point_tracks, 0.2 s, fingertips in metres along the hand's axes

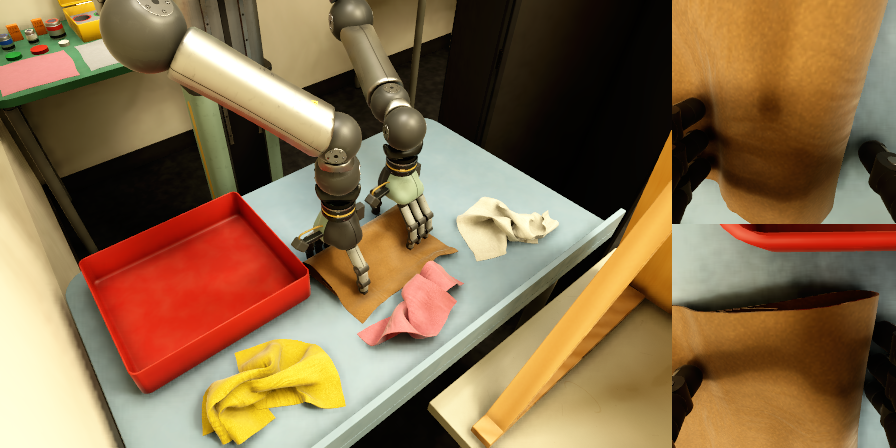R 8 83 905, 2 72 70, -65 -52 55, 114, tips 0 -67 145, 23 65 147, 0 65 146, -23 66 147. L 129 -3 988, 3 72 69, -66 -51 55, 104, tips 0 62 145, 23 -60 147, 0 -60 147, -23 -60 146. Base. Camera 714, -2 -71 -70
0: (337.8, 221.3, 0.821)
1: (362.3, 285.5, 0.868)
2: (317.2, 246.6, 0.942)
3 thumb: (0.000, -0.067, 0.145)
4 index: (0.023, 0.065, 0.147)
5 middle: (0.000, 0.065, 0.146)
6 ring: (-0.023, 0.066, 0.147)
10: (399.1, 177.5, 0.905)
11: (374.9, 207.4, 1.023)
12: (417.2, 236.7, 0.954)
13 thumb: (0.000, 0.062, 0.145)
14 index: (0.023, -0.060, 0.147)
15 middle: (0.000, -0.060, 0.147)
16 ring: (-0.023, -0.060, 0.146)
base: (0.000, 0.000, 0.000)

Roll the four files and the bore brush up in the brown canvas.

0: (337.0, 221.6, 0.824)
1: (359.0, 283.4, 0.873)
2: (319.3, 249.3, 0.940)
3 thumb: (0.000, -0.058, 0.145)
4 index: (0.023, 0.057, 0.147)
5 middle: (0.000, 0.056, 0.146)
6 ring: (-0.023, 0.057, 0.147)
10: (398.9, 177.7, 0.906)
11: (377.5, 209.6, 1.019)
12: (414.0, 234.8, 0.959)
13 thumb: (0.000, 0.051, 0.145)
14 index: (0.023, -0.052, 0.147)
15 middle: (0.000, -0.051, 0.147)
16 ring: (-0.023, -0.051, 0.147)
